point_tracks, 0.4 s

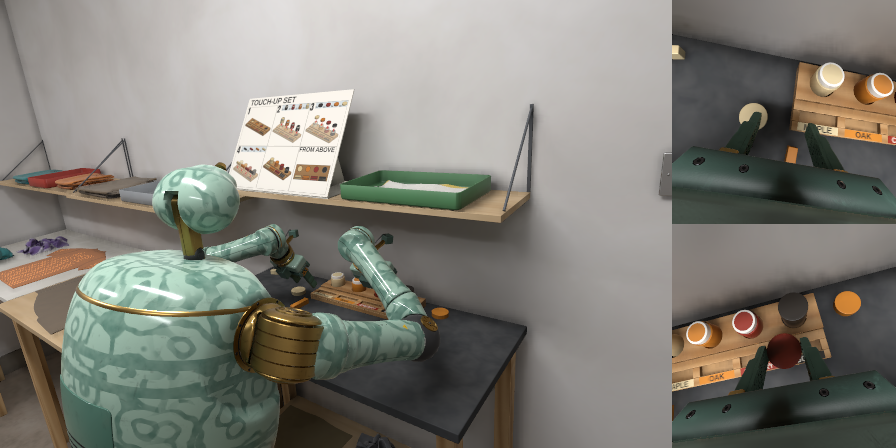R 138 183 1226, 42 64 64, 78 11 -62, 45. L -97 178 1383, 43 64 64, 76 13 -64, 62. Base. Camera 613, -9 -95 -28
0: (368.7, 263.9, 1.149)
1: (375.1, 286.8, 1.246)
2: (394.9, 291.6, 1.206)
10: (284.5, 257.4, 1.307)
11: (313.4, 282.8, 1.357)
12: (294.7, 277.3, 1.409)
base: (0.000, 0.000, 0.000)

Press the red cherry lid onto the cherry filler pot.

0: (355.7, 258.7, 1.191)
1: (364.1, 281.4, 1.285)
2: (380.2, 285.2, 1.251)
10: (278.5, 262.7, 1.350)
11: (306.5, 286.9, 1.402)
12: (288.1, 281.8, 1.453)
